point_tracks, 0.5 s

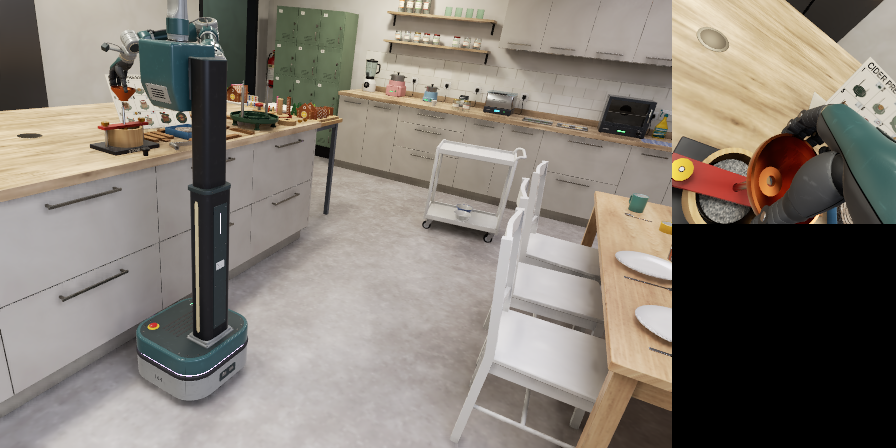R -941 -591 1941, -9 92 38, -78 -30 55, 89, tips 15 -7 125, 21 95 125, 4 99 125, -13 98 122, -28 92 108. Base. Camera 1478, 11 -92 -38
0: (115.8, 57.7, 1.895)
1: (124.8, 88.8, 1.911)
2: (112.1, 85.4, 1.971)
3: (0.015, -0.007, 0.125)
4: (0.021, 0.095, 0.125)
5: (0.004, 0.099, 0.125)
6: (-0.013, 0.098, 0.122)
7: (-0.028, 0.092, 0.108)
base: (0.000, 0.000, 0.000)

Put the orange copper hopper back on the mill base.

0: (112.0, 60.5, 1.895)
1: (122.1, 90.9, 1.915)
2: (111.3, 88.8, 1.968)
3: (0.014, 0.030, 0.127)
4: (0.020, 0.075, 0.126)
5: (0.004, 0.085, 0.124)
6: (-0.011, 0.093, 0.122)
7: (-0.028, 0.092, 0.109)
